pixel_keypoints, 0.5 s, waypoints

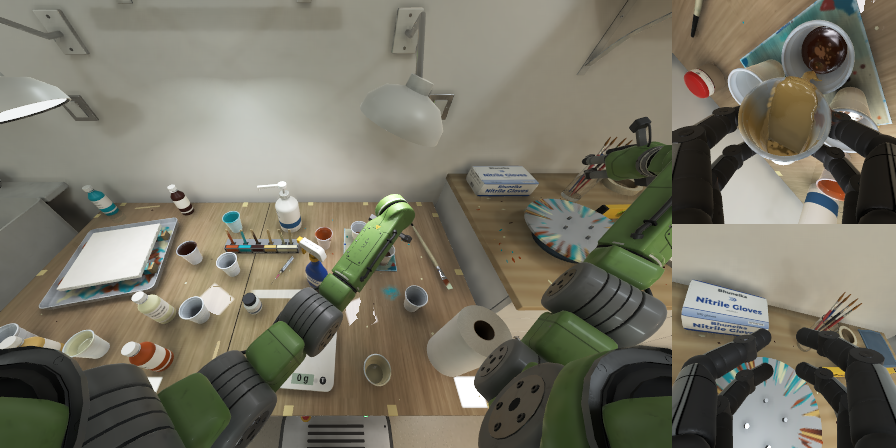R 699 -164 587, 36 -25 90, 88 -24 -42, 22, tips 18 -19 146, 18 19 146, -18 19 146, -18 -19 146. L 146 30 795, 1 22 98, -55 81 -18, 49, tips 18 33 146, 18 -32 147, -18 -30 146, -18 30 146. Base. Head 0 48. Camera 751, 0 -67 -74

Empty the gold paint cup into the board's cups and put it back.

R803406501755409498773402503t500500500i500500500m500500500r500500500 L534481515536516492542497497t500497500i500505499m500502500r500497500 B500500500
